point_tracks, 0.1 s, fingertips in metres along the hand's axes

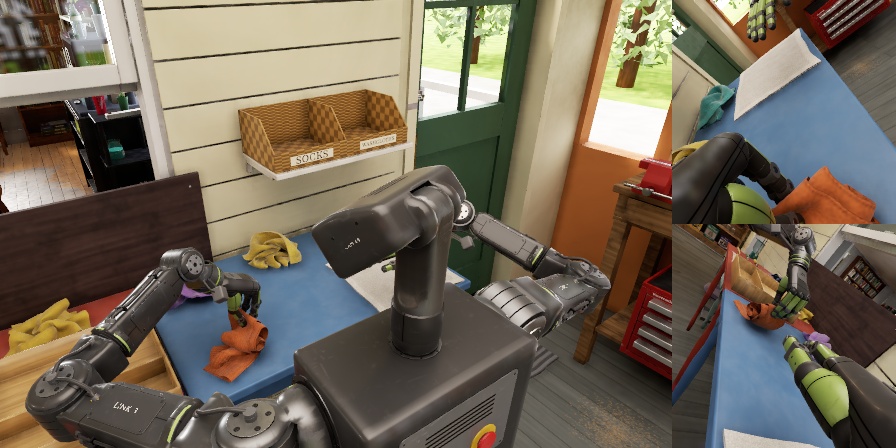R 145 136 1125, -30 88 38, -94 -20 -27, 30, tips 55 104 74, 27 143 96, 4 153 102, -18 145 98, -40 123 86. L -197 211 1032, 6 85 52, -74 39 -55, 4, tips 16 -32 125, 21 -52 126, 9 -51 127, -13 -48 122, -28 -49 109. Base. Camera 1536, -2 -89 -46
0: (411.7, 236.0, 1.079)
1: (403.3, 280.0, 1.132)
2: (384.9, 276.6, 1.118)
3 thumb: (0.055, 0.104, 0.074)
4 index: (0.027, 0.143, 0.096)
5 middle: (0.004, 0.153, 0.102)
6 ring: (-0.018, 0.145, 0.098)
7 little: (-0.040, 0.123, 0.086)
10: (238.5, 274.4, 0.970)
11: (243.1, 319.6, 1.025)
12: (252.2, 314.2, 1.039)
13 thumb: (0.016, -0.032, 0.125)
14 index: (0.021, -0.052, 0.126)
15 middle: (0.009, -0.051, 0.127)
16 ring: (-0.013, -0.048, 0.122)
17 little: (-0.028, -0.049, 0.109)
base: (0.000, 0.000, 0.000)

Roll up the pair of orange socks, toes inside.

0: (411.7, 236.0, 1.080)
1: (403.3, 280.0, 1.132)
2: (384.8, 276.6, 1.119)
5 middle: (0.004, 0.154, 0.102)
10: (229.1, 276.7, 0.952)
11: (238.5, 320.2, 1.014)
12: (245.7, 315.1, 1.024)
13 thumb: (0.019, -0.068, 0.110)
14 index: (0.019, -0.032, 0.117)
15 middle: (0.005, -0.038, 0.120)
16 ring: (-0.013, -0.047, 0.122)
17 little: (-0.028, -0.048, 0.109)
